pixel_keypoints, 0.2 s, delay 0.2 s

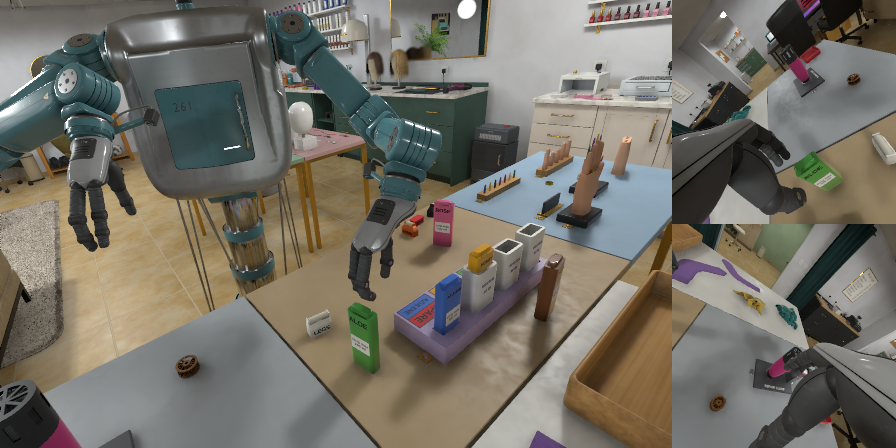R -358 -1 560, 10 89 45, 12 44 -89, 96, tips 15 -12 123, 21 106 124, 4 106 125. L 64 92 557, 10 89 45, 60 -41 68, 43, tips 15 -18 124, 21 -76 125, 4 -76 125. Base. Camera 1316, -10 -89 -45

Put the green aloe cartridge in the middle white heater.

L517492484536577486509610486t500500500i500500500m500500500 B500500500
